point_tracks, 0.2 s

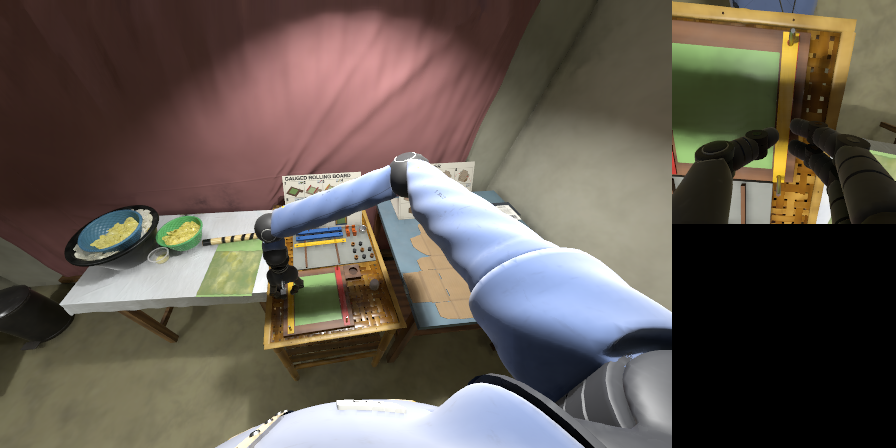R -194 275 909, 0 69 72, -99 12 -12, 12, tips 0 -18 176, 15 17 178, -15 16 178. Base. Camera 935, 0 -70 -72
0: (282.2, 275.4, 0.822)
1: (291.2, 290.1, 0.911)
2: (283.2, 291.4, 0.907)
3: (0.000, -0.018, 0.176)
4: (0.015, 0.017, 0.178)
5: (-0.015, 0.016, 0.178)
base: (0.000, 0.000, 0.000)

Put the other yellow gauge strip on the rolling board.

0: (284.7, 267.1, 0.826)
1: (293.4, 282.2, 0.916)
2: (285.5, 284.3, 0.909)
3: (0.000, -0.018, 0.177)
4: (0.015, 0.016, 0.178)
5: (-0.015, 0.017, 0.178)
